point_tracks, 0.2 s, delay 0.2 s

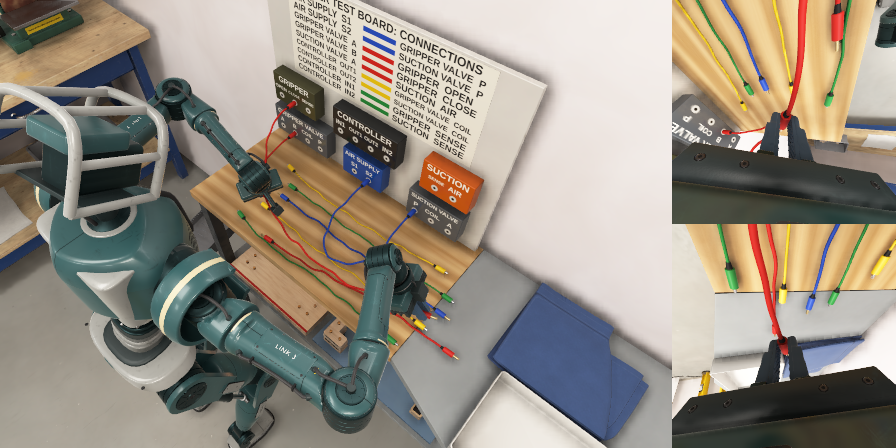R 202 204 1072, 50 63 60, 42 -78 47, 12. L -203 -90 1295, -5 10 99, -92 37 -9, 12. Base. Camera 1105, -1 -59 -81
0: (400.4, 282.3, 1.000)
1: (419.3, 316.7, 1.065)
2: (423.9, 304.7, 1.080)
10: (257.9, 182.9, 1.176)
11: (257.4, 193.0, 1.294)
12: (268.2, 188.8, 1.297)
base: (0.000, 0.000, 0.000)

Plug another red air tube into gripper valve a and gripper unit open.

0: (366.1, 257.6, 0.984)
1: (390.2, 286.1, 1.060)
2: (392.0, 278.3, 1.069)
10: (232.4, 170.0, 1.163)
11: (242.3, 179.4, 1.283)
12: (249.1, 177.2, 1.282)
